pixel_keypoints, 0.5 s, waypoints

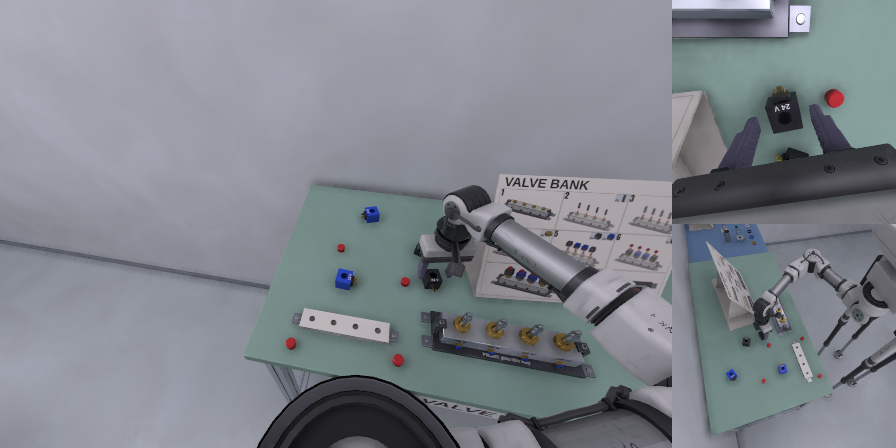R 245 120 673, 0 70 72, -100 3 -3, 60. Base. Camera 614, 0 -69 -72

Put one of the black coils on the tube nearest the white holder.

R609535528604578524585580526 B500500500
